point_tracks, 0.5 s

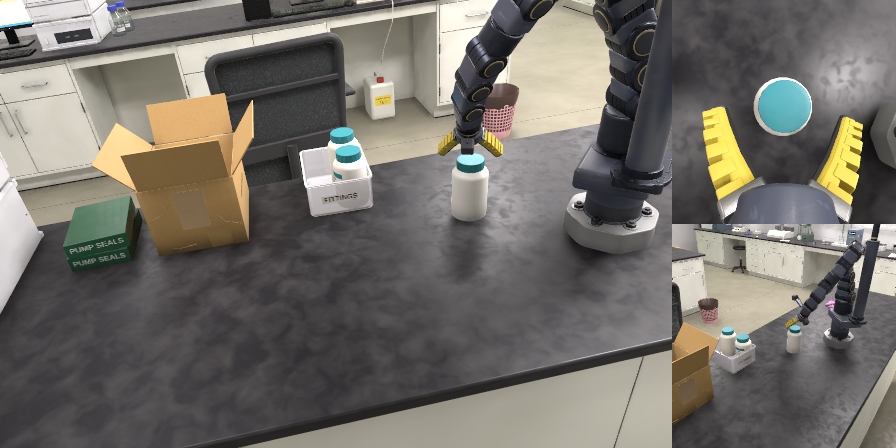R 272 -150 1041, 25 34 91, 95 6 -29, 76. Camera 644, -11 -83 -55
0: (467.6, 118.5, 0.932)
1: (444.9, 148.8, 1.055)
2: (493.3, 149.8, 1.027)

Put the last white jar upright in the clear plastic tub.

0: (469.3, 131.6, 0.962)
1: (448.5, 159.6, 1.084)
2: (491.2, 160.9, 1.059)
